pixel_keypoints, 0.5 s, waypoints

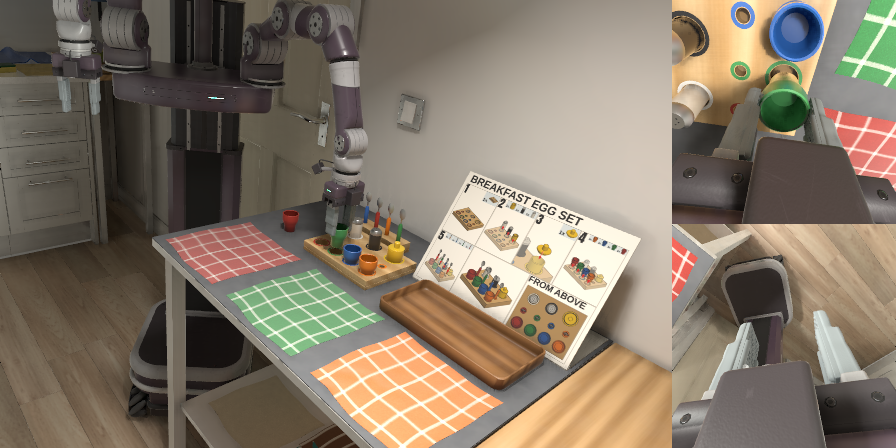R -607 -278 1300, -11 90 42, -99 -7 -10, 55. L 7 9 1372, -12 90 42, -75 19 -63, 43. Base. Camera 1474, 11 -90 -42

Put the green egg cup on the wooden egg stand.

R242247500 L507441503493510505509504500 B500500500
